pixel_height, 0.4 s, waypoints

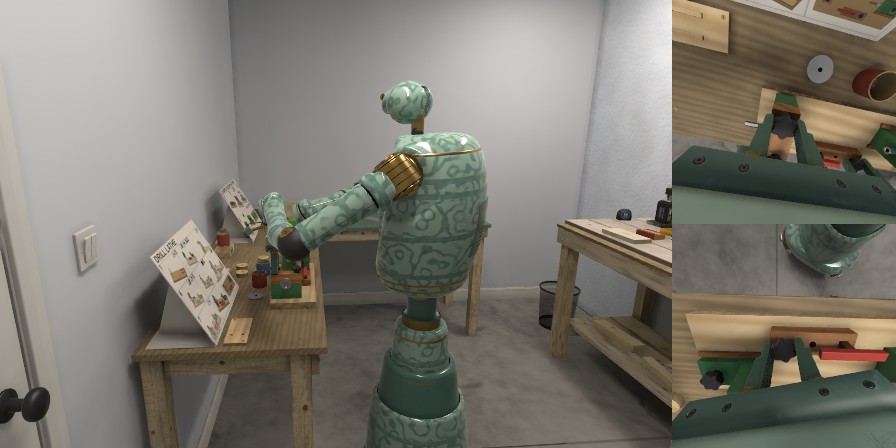R -120 552 1558, -1 100 0, 32 0 -95, 30. L -204 492 1364, 0 100 0, -6 0 100, 30. Base. Camera 619, 0 24 97, 100 1 0

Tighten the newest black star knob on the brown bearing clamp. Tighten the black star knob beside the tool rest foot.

R305264067499600499470 L274267127501600501470 B500500500
